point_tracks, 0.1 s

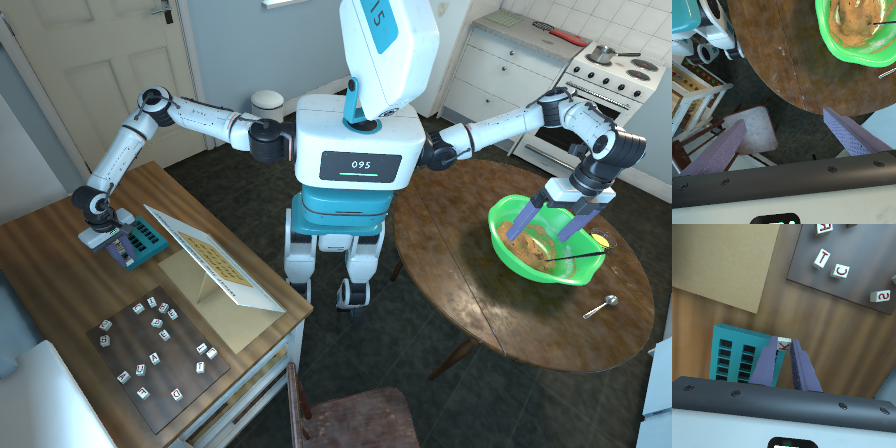R -642 106 1030, -13 64 76, -53 60 -60, 22. L 492 27 818, -12 64 75, 99 2 14, 128. Base. Camera 1003, 12 -64 -75
0: (111.0, 233.6, 0.939)
1: (131.9, 253.2, 1.042)
2: (119.5, 262.2, 1.017)
10: (569.0, 199.8, 0.727)
11: (564.1, 234.7, 0.828)
12: (509.1, 233.5, 0.807)
base: (0.000, 0.000, 0.000)

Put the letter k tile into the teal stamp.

0: (107.9, 224.8, 0.962)
1: (127.1, 246.3, 1.062)
2: (118.0, 252.0, 1.045)
10: (569.1, 199.8, 0.727)
11: (564.2, 234.8, 0.828)
12: (509.2, 233.5, 0.807)
